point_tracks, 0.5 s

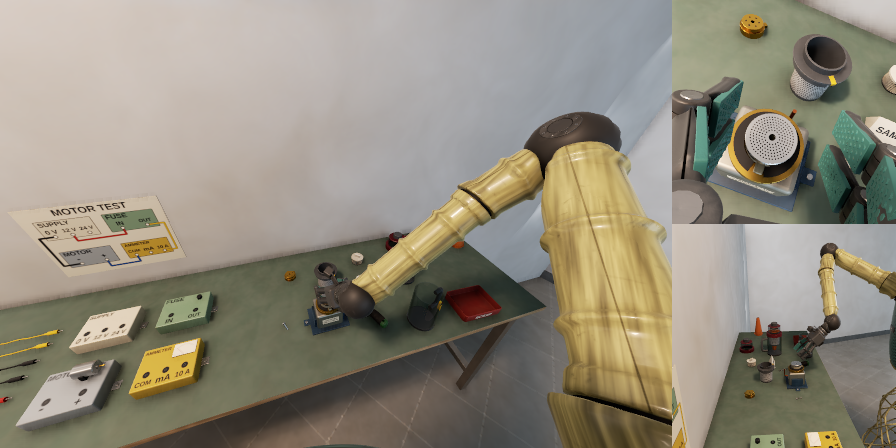R -20 218 744, -30 18 94, 92 -22 33, 71. Base. Camera 1620, 0 -83 -55
0: (340.7, 292.7, 0.631)
1: (316.1, 293.0, 0.729)
2: (341.6, 284.3, 0.759)
base: (0.000, 0.000, 0.000)

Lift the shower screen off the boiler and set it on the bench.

0: (337.0, 296.2, 0.672)
1: (314.2, 296.0, 0.769)
2: (338.5, 287.7, 0.800)
